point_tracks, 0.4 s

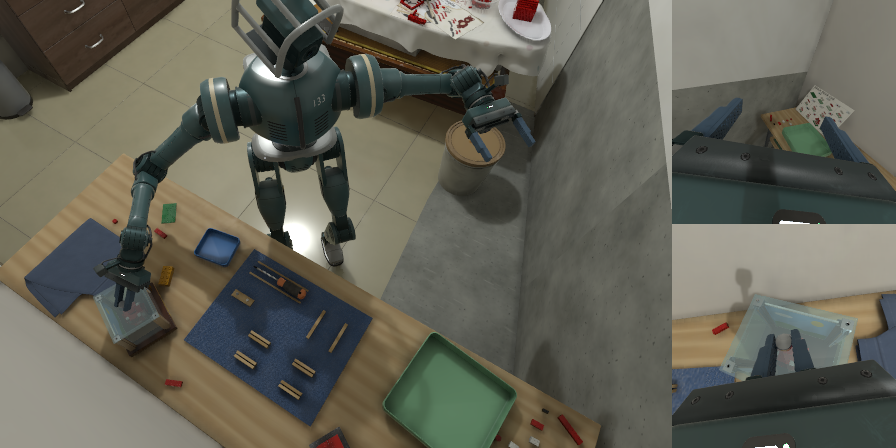R -601 227 1194, -30 90 31, -91 -37 20, 21. L 408 -179 999, 38 87 -32, -92 33 -20, 110. Base. Camera 1308, 1 -48 -88
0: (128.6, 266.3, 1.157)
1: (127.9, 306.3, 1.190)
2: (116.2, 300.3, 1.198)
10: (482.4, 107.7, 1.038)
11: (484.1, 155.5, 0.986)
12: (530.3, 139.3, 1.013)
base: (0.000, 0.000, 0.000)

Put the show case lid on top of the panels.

0: (128.9, 266.7, 1.159)
1: (130.1, 307.5, 1.190)
2: (114.7, 299.7, 1.201)
10: (482.4, 107.8, 1.038)
11: (484.1, 155.6, 0.986)
12: (530.2, 139.3, 1.012)
